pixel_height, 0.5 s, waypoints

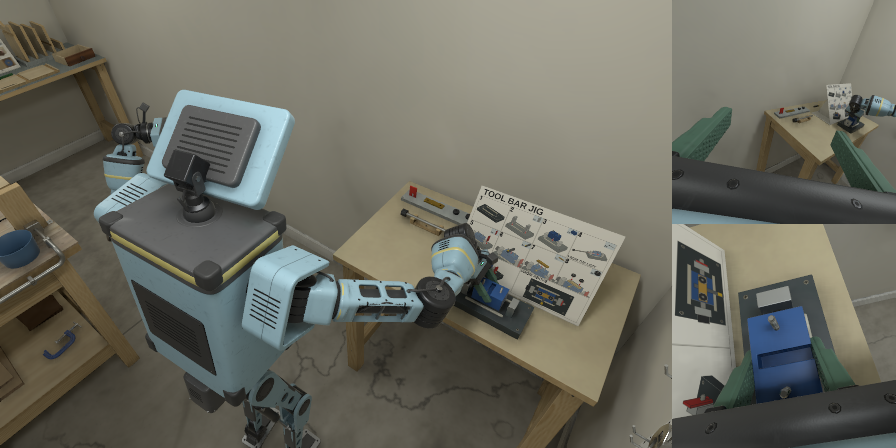R 431 1049 785, 50 77 -40, -62 0 -78, 56. L -517 701 1226, 98 9 19, 19 1 -98, 110. Base. Camera 1125, -3 69 73, 100 5 0

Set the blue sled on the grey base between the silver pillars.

R490292067500500500490 L191129423 B500500500
